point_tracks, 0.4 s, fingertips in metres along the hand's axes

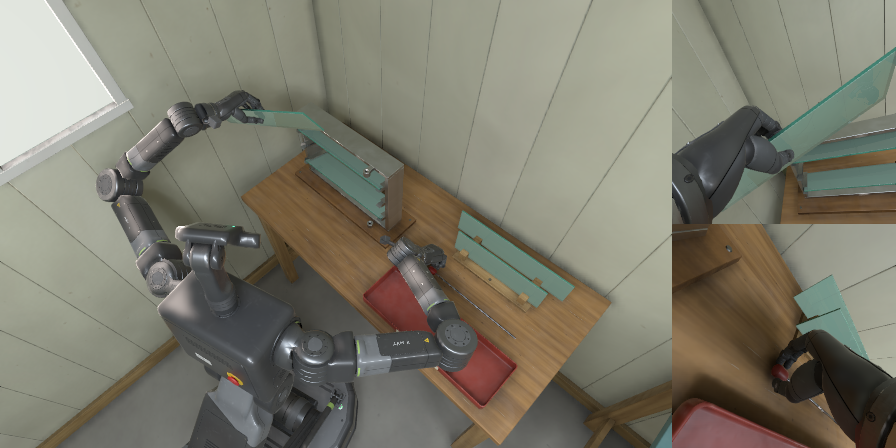R 314 148 1360, 28 69 67, 73 -60 31, 21, tips 15 29 124, 23 64 126, 6 66 125, -10 43 56, -22 42 51. L -218 -313 1208, 63 26 73, -39 92 1, 0, tips 15 -37 124, 20 -53 125, 4 -51 126, -12 -50 120, -27 -48 109. Base. Camera 1260, -10 -55 -83
0: (425.6, 244.1, 1.280)
1: (426.4, 272.0, 1.354)
2: (434.7, 264.0, 1.367)
3 thumb: (0.015, 0.029, 0.124)
4 index: (0.023, 0.064, 0.126)
5 middle: (0.006, 0.066, 0.125)
6 ring: (-0.010, 0.043, 0.056)
7 little: (-0.022, 0.042, 0.051)
10: (226.2, 95.9, 1.120)
11: (258.8, 118.8, 1.208)
12: (261.5, 112.5, 1.208)
13 thumb: (0.015, -0.037, 0.124)
14 index: (0.020, -0.053, 0.125)
15 middle: (0.004, -0.051, 0.126)
16 ring: (-0.012, -0.050, 0.120)
17 little: (-0.027, -0.048, 0.109)
base: (0.000, 0.000, 0.000)

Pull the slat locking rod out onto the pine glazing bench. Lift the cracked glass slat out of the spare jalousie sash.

0: (425.6, 244.0, 1.279)
1: (425.6, 272.7, 1.352)
2: (435.4, 263.2, 1.367)
3 thumb: (0.015, 0.024, 0.124)
4 index: (0.023, 0.069, 0.125)
5 middle: (0.006, 0.069, 0.125)
6 ring: (-0.010, 0.040, 0.062)
7 little: (-0.021, 0.040, 0.057)
10: (225.8, 95.5, 1.119)
11: (258.5, 118.5, 1.206)
12: (261.2, 112.2, 1.206)
13 thumb: (0.015, -0.060, 0.114)
14 index: (0.020, -0.044, 0.121)
15 middle: (0.005, -0.044, 0.122)
16 ring: (-0.012, -0.048, 0.119)
